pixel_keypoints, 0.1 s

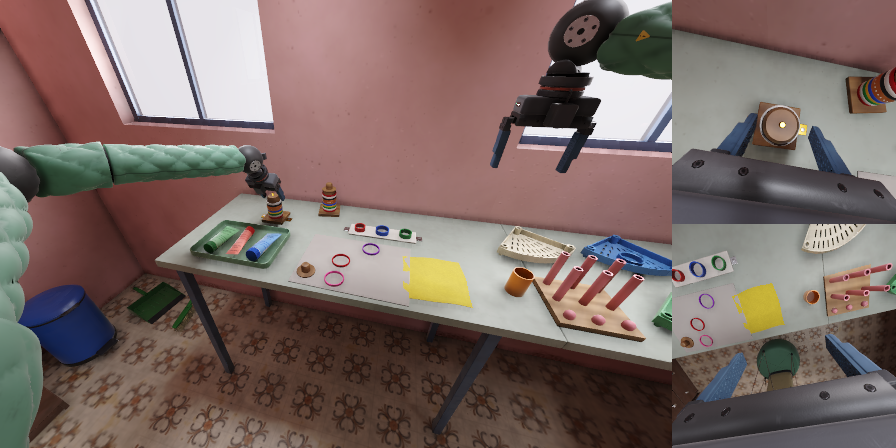R 389 -122 494, 0 84 54, 97 13 -21, 110. L -248 -110 962, 15 46 87, 96 16 -25, 72. Base. Camera 542, 0 -84 -55

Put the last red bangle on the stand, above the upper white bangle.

R720308494655404495728412495 L429428447452461452430456454 B500500500
